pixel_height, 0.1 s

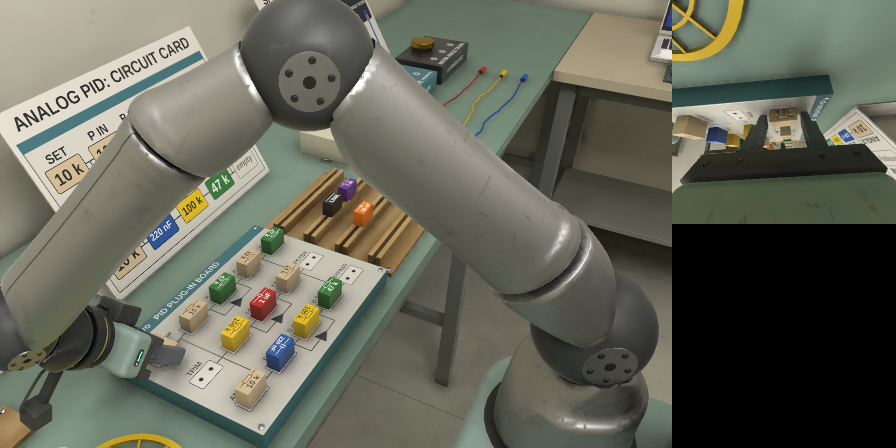R -221 568 541, 32 74 60, -88 0 48, 47. Camera 587, 0 58 82, 100 0 0

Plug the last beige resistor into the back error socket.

R157346018504500498500
